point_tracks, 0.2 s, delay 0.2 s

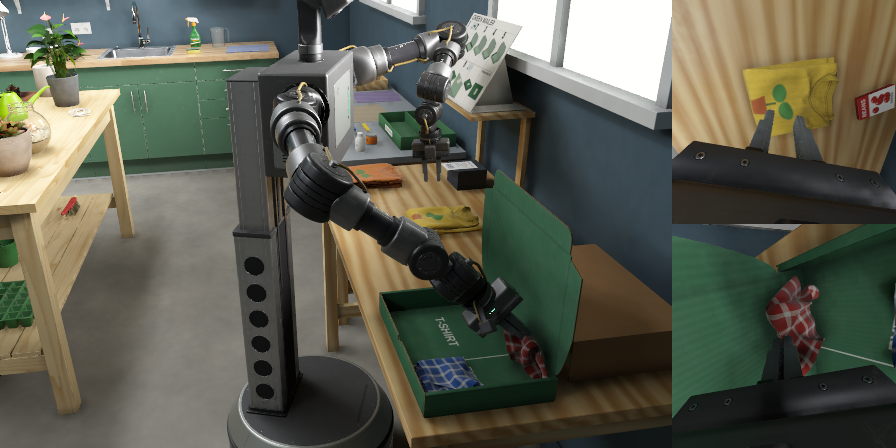R 376 218 1283, 73 57 37, -66 72 21, 3. L 303 -148 1994, 11 90 42, 97 -2 -22, 28. Base. Camera 1658, -2 -91 -41
0: (482.5, 299.9, 1.238)
1: (524.9, 326.9, 1.280)
2: (516.8, 334.6, 1.285)
10: (429.5, 139.6, 1.943)
11: (439.1, 175.9, 1.988)
12: (423.7, 176.4, 1.999)
base: (0.000, 0.000, 0.000)

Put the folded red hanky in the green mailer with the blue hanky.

0: (477.4, 304.3, 1.240)
1: (516.5, 334.6, 1.285)
2: (508.9, 341.0, 1.289)
10: (429.5, 139.6, 1.944)
11: (439.1, 175.9, 1.989)
12: (423.7, 176.4, 1.999)
